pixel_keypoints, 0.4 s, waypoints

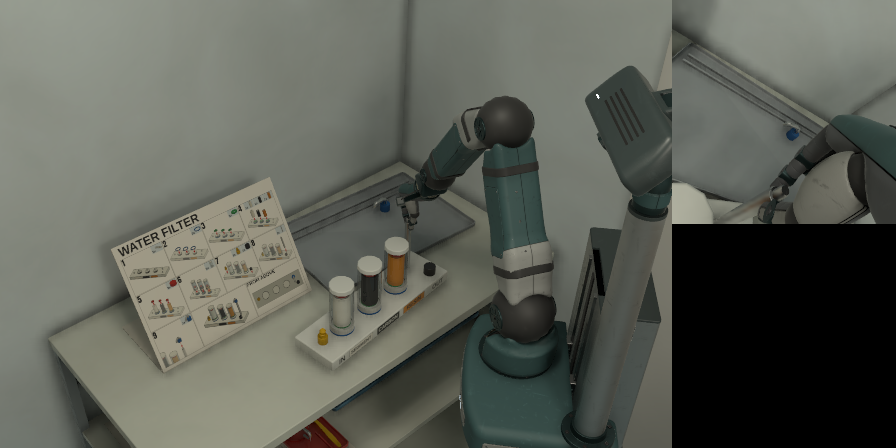R 176 -5 1989, 1 80 59, -29 -56 77, 2, tips 16 34 124, 17 58 125, 6 45 63. Base. Camera 1378, -1 -79 -61

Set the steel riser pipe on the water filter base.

R574434500573499502570494499t500499500i500501500m500500500 B501500500
